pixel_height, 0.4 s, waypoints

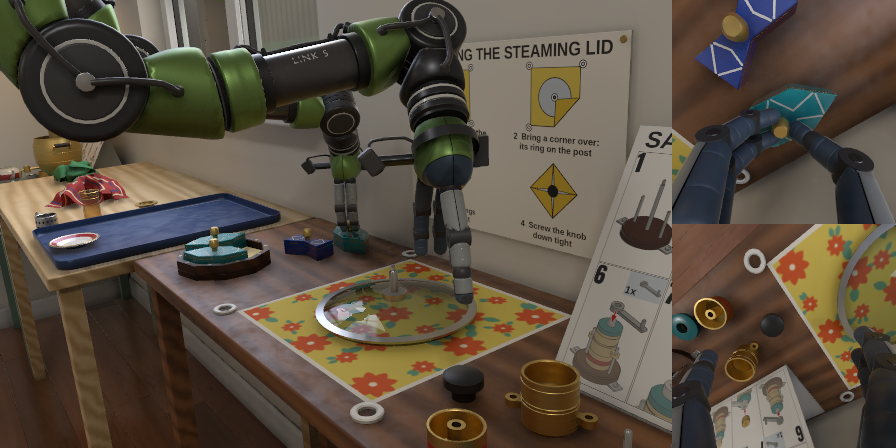R 100 221 626, 0 100 0, -7 0 100, 126, tips 0 -75 146, 12 74 147, -12 74 147. L 5 316 1175, 0 100 0, 16 0 99, 6, tips 0 12 145, 12 -12 147, -12 -10 147. Base. Camera 368, -2 26 96, 100 7 0

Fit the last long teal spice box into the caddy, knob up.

R444262147 L337193110501499500494t500489495i500509496m500509497 B500500500
